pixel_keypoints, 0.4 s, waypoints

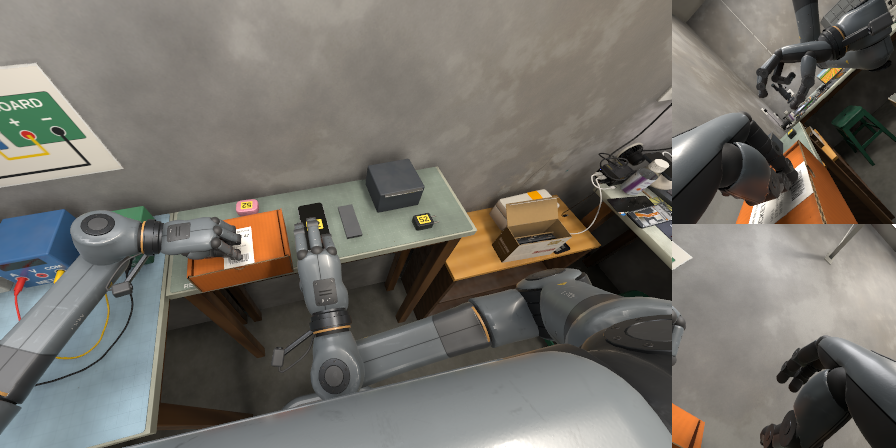R -52 36 533, -17 -49 85, -6 -86 -51, 50, tips 17 13 124, 27 80 125, 6 80 125, -13 40 66. L -209 62 599, 48 35 80, -85 40 34, 0, tips 13 -46 122, 24 -49 124, 6 -44 73, -13 -41 65. Base. Head -12 55. Camera 620, 0 -57 -82

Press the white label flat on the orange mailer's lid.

R478592502473548499469505505t500500500i500500500m500500500r500500499 L349518511397547509404542509t503505501i500498501m500500501r500500501 B500500500 E500500
